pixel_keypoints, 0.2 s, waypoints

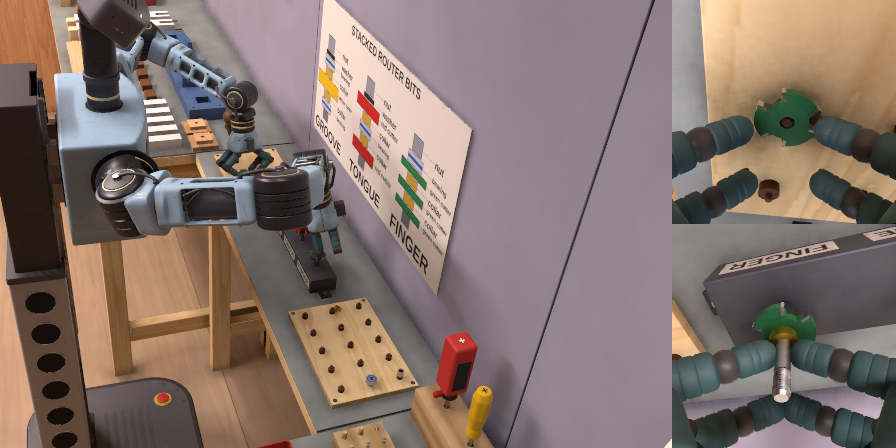R -18 63 1629, 15 81 57, -16 -55 82, 6, tips 19 -11 108, 19 11 109, -19 6 108, -19 -6 108. L -235 -119 1950, 0 90 44, 86 -23 46, 31, tips 19 23 109, 19 -24 109, -19 -23 109, -19 23 109. Base. Camera 1044, 9 -82 -57

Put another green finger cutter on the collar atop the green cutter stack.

R482475501492546502490539499t500503498i500497498m500498499r500502499 L407367500420428501399435500t500500500i500500500m500500500r500500500
